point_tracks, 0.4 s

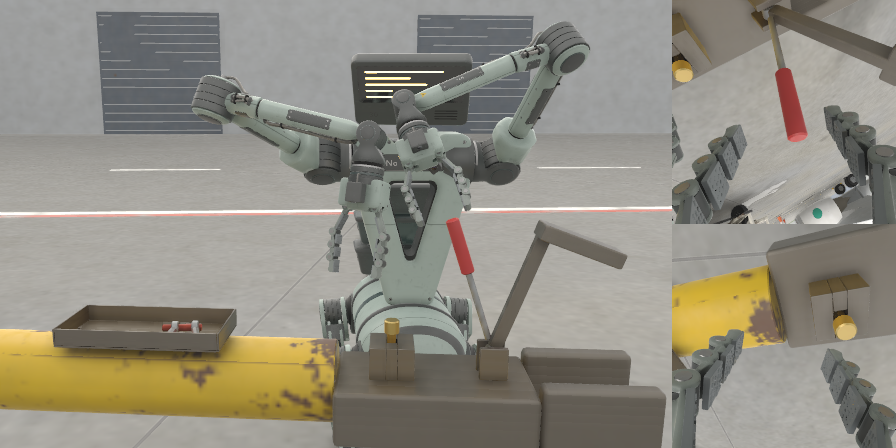R 35 79 1223, -13 99 -4, 88 9 -47, 75. L 192 -27 1199, 22 83 -51, 94 -33 -13, 75. Camera 1040, 0 -98 -19
0: (362.3, 201.7, 1.228)
1: (331.6, 262.8, 1.246)
2: (377.5, 269.3, 1.201)
10: (422.0, 156.3, 1.260)
11: (466.2, 199.3, 1.192)
12: (415.9, 216.7, 1.205)

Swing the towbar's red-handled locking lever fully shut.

0: (362.3, 201.7, 1.228)
1: (331.6, 262.8, 1.246)
2: (377.5, 269.2, 1.201)
10: (422.1, 156.1, 1.261)
11: (466.3, 199.0, 1.193)
12: (416.0, 216.4, 1.206)
